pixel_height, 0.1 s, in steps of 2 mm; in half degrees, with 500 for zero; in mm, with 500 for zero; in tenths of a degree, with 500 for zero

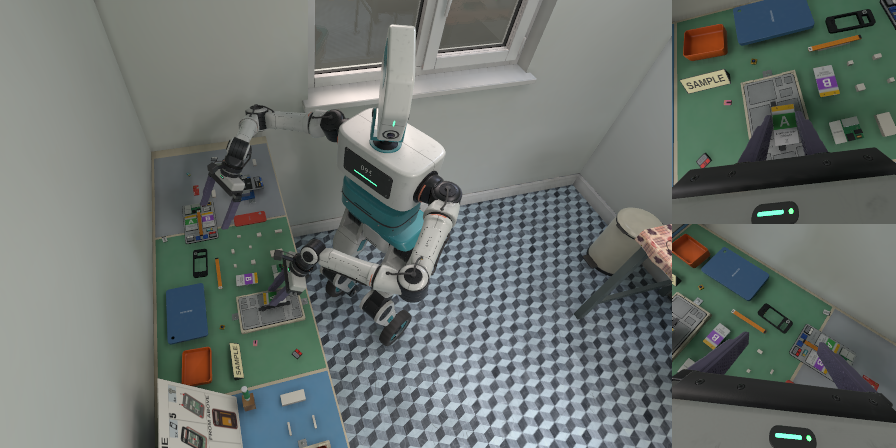R -366 1133 961, -38 86 -33, -66 0 75, 128. L -148 1243 709, -50 86 -9, -18 0 98, 43. Base. Camera 2122, 4 77 63, 100 -5 0

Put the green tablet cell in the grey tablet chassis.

R214213495 L273305437499492499497 B500500500
